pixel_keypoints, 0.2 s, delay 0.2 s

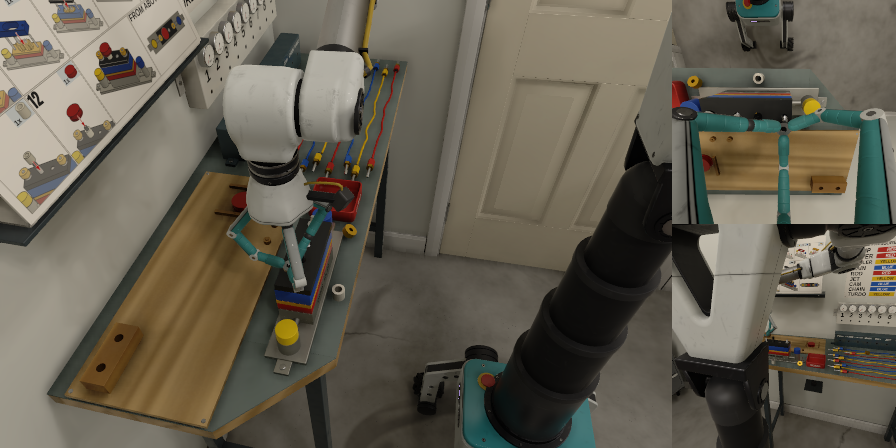R -66 77 705, 3 69 72, -67 55 -50, 13, tips 0 -11 166, 11 6 167, -12 7 167. Base. Camera 663, -3 -69 -72

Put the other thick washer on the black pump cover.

R448495502462573497452586506t500503499i496498498m505497498 B500500500
